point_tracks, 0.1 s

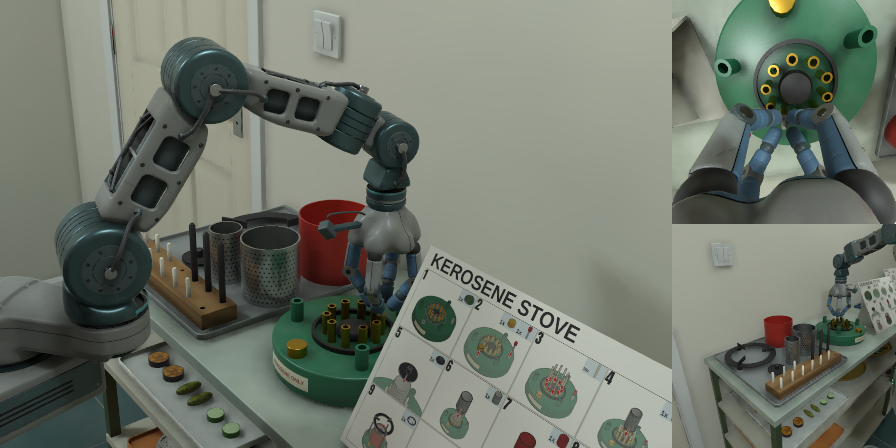R 72 116 1326, -1 92 40, 34 -37 86, 16, tips 0 -18 158, 18 0 157, 0 18 158, -18 0 158. Camera 752, 2 -92 -40
0: (383.9, 227.3, 1.278)
1: (377.5, 302.5, 1.311)
2: (384.4, 292.3, 1.342)
3: (0.000, -0.018, 0.158)
4: (0.018, 0.000, 0.157)
5: (0.000, 0.018, 0.158)
6: (-0.018, 0.000, 0.158)

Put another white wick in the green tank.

0: (383.9, 227.3, 1.278)
1: (377.6, 302.5, 1.311)
2: (384.4, 292.3, 1.342)
3: (0.000, -0.017, 0.157)
4: (0.017, 0.000, 0.157)
5: (0.000, 0.017, 0.158)
6: (-0.017, 0.000, 0.158)
